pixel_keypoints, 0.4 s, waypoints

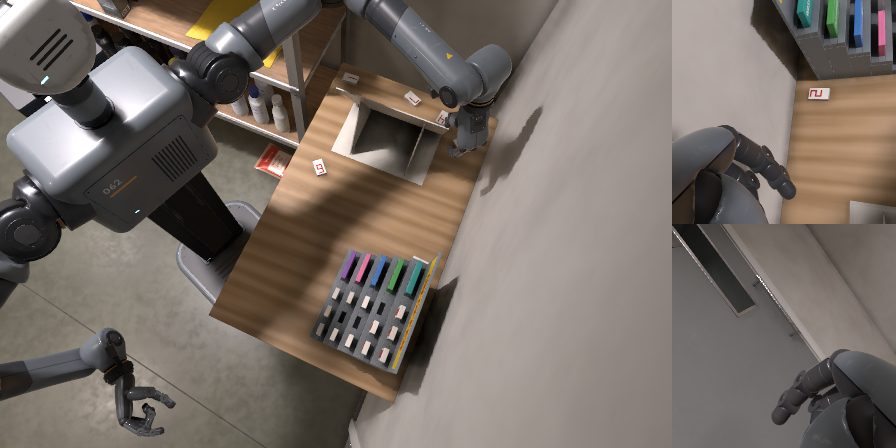R -396 443 938, 93 34 11, -26 86 -43, 23, tips 16 19 123, 26 74 125, 6 44 75, -13 40 67. L 272 -205 959, -9 -13 99, -29 -94 -15, 25, tips 16 -18 123, 26 -75 125, 6 -44 75, -13 -40 67. Base. Camera 1145, 0 -31 -95

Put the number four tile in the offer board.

R276763500333769502322804498t500500500i500500500m500500500r500500500 L662294558628304550637323550t500500500i500500500m500500500r500500500 B500500500
